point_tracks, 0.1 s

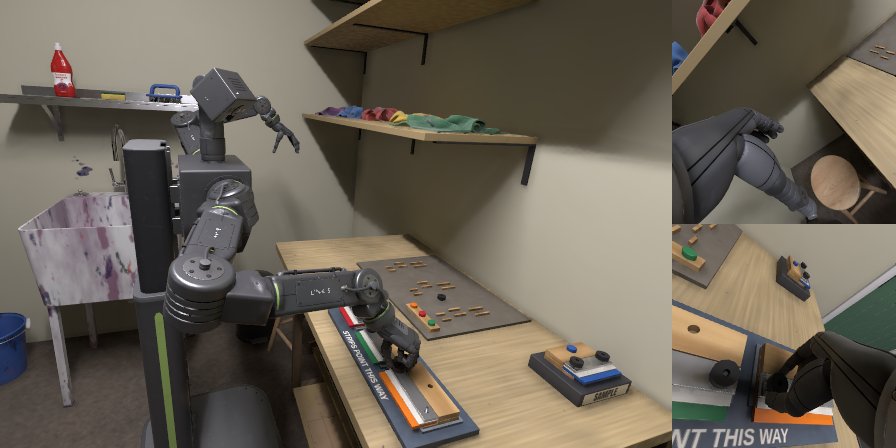R 133 293 746, -5 95 31, 99 9 -9, 15, tips 13 20 104, 12 58 105, 6 37 59, -9 35 52, -18 34 47. L -208 -304 1489, -6 95 31, -92 7 -39, 81, tips 13 10 103, 18 -89 104, 3 -90 105, -11 -90 102, -24 -88 86. Base. Camera 559, 6 -95 -31
0: (405.4, 313.3, 0.709)
1: (390.4, 362.4, 0.748)
2: (407.3, 364.5, 0.744)
3: (0.013, 0.020, 0.104)
4: (0.012, 0.058, 0.105)
5: (0.006, 0.037, 0.059)
6: (-0.009, 0.035, 0.052)
7: (-0.018, 0.034, 0.047)
10: (285.4, 119.9, 1.452)
11: (273.1, 149.8, 1.469)
12: (296.6, 150.0, 1.509)
13: (0.013, 0.010, 0.103)
14: (0.018, -0.089, 0.104)
15: (0.003, -0.090, 0.105)
16: (-0.011, -0.090, 0.102)
17: (-0.024, -0.088, 0.086)
base: (0.000, 0.000, 0.000)

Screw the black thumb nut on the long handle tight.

0: (405.5, 313.3, 0.709)
1: (390.2, 362.4, 0.748)
2: (407.6, 364.6, 0.744)
3: (0.004, 0.020, 0.105)
4: (0.020, 0.058, 0.105)
5: (0.006, 0.037, 0.058)
7: (-0.018, 0.034, 0.046)
10: (285.4, 119.9, 1.452)
11: (273.0, 149.8, 1.469)
12: (296.6, 150.0, 1.509)
